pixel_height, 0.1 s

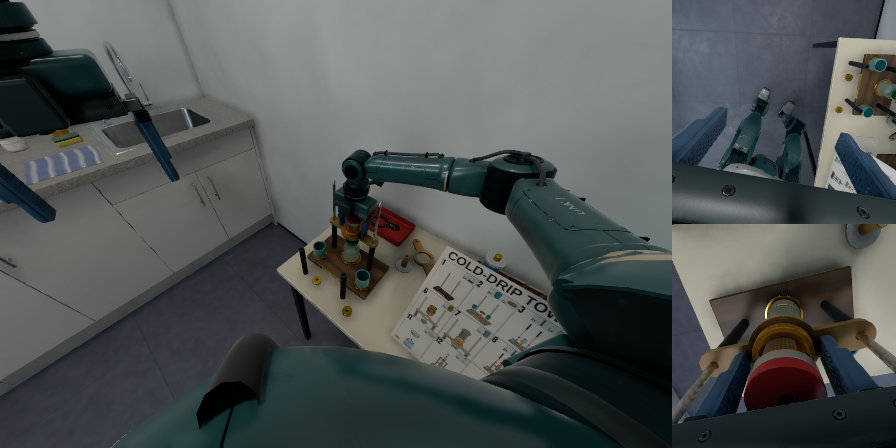R 52 487 474, 0 100 0, 77 0 -64, 72. L -258 152 212, 0 100 0, 79 0 61, 110. Base. Head -18 45. Camera 666, 0 71 71, 100 0 0

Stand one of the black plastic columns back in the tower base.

R353219209 B500500500 E500500
